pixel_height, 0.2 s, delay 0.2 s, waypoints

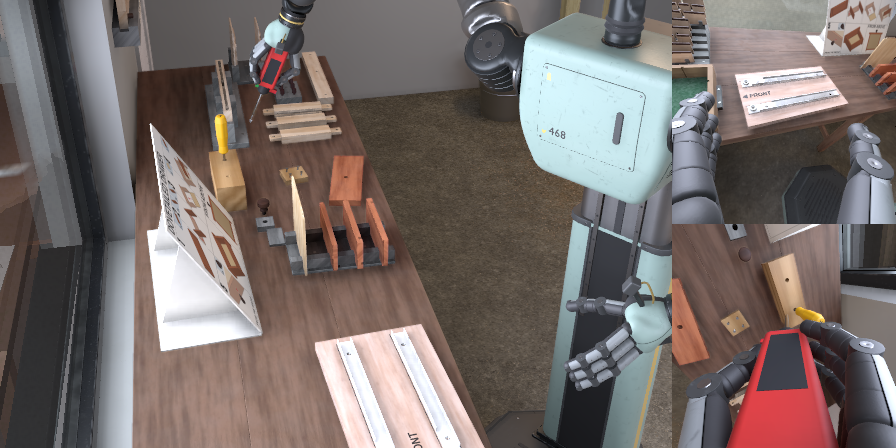R -174 888 1997, -38 93 4, -93 -38 2, 37, tips 0 -25 144, 23 24 147, 0 30 146, -23 27 147. L 365 953 1115, -86 48 19, 16 -11 98, 126, tips 0 76 145, 23 -74 147, 0 -74 147, -23 -74 147. Base. Camera 1204, -1 55 84, 100 2 0

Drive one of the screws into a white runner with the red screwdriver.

R282081281496506468485t500530486i500480493m500494499r500481494 L577338251500500500500 B500499500
